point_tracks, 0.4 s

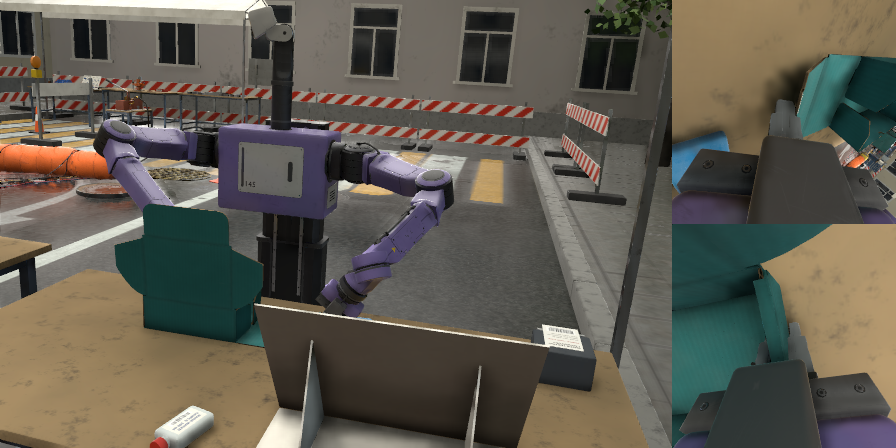R -430 210 1432, -13 99 -8, -97 -11 22, 14. L -49 245 1350, -61 72 33, -76 -65 4, 0. Base. Camera 1388, 6 -97 -25
0: (164.9, 260.7, 1.442)
1: (163.7, 311.1, 1.428)
2: (150.9, 309.1, 1.436)
10: (345.6, 294.5, 1.310)
11: (310.1, 327.7, 1.350)
12: (316.7, 333.5, 1.350)
base: (0.000, 0.000, 0.000)

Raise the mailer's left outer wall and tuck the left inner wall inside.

0: (165.6, 269.0, 1.450)
1: (162.7, 319.1, 1.433)
2: (150.8, 317.0, 1.440)
10: (331.3, 280.2, 1.307)
11: (292.8, 310.8, 1.347)
12: (304.6, 321.4, 1.346)
